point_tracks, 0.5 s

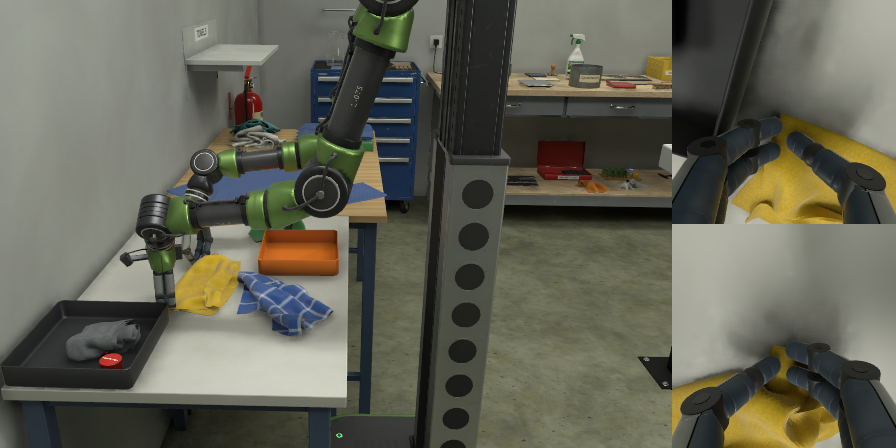R -356 88 1582, -1 93 36, 41 -33 85, 4, tips 0 -12 145, 12 10 147, -12 9 146. L -373 172 1363, -1 93 36, -25 -35 90, 3, tips 0 11 145, 12 -10 147, -12 -10 146. Base. Camera 686, 1 -93 -37
0: (192.3, 213.5, 1.539)
1: (193.0, 259.2, 1.572)
2: (198.6, 255.6, 1.593)
3: (0.000, -0.012, 0.145)
4: (0.012, 0.010, 0.147)
5: (-0.012, 0.009, 0.146)
10: (160.7, 251.0, 1.319)
11: (165.7, 298.4, 1.373)
12: (165.7, 303.3, 1.352)
13: (0.000, 0.011, 0.145)
14: (0.012, -0.010, 0.147)
15: (-0.012, -0.010, 0.146)
base: (0.000, 0.000, 0.000)

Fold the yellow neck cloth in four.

0: (192.3, 213.6, 1.543)
1: (192.8, 259.2, 1.576)
2: (198.9, 255.5, 1.597)
3: (0.000, -0.011, 0.146)
4: (0.012, 0.011, 0.147)
5: (-0.012, 0.013, 0.147)
10: (159.8, 251.6, 1.318)
11: (164.8, 298.7, 1.374)
12: (164.9, 304.1, 1.351)
14: (0.012, -0.013, 0.146)
